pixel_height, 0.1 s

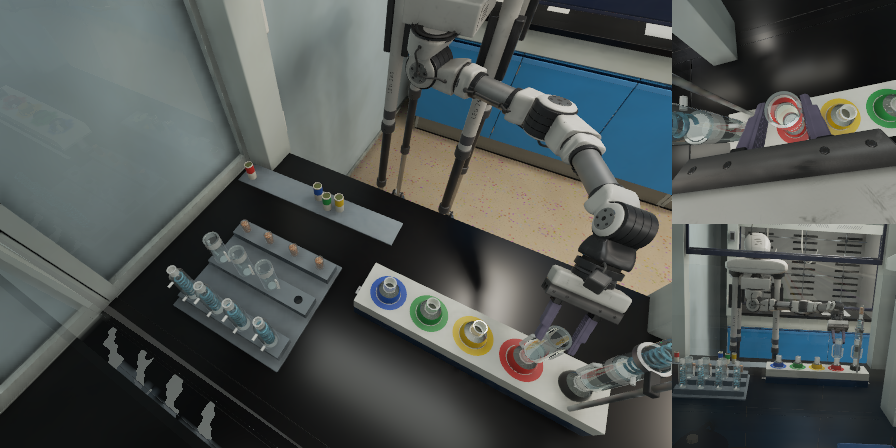R 366 626 175, -36 71 -61, -86 0 51, 41. Base. Camera 862, -4 82 57, 100 4 0

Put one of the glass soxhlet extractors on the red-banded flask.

R554340232500500500521 B500500500
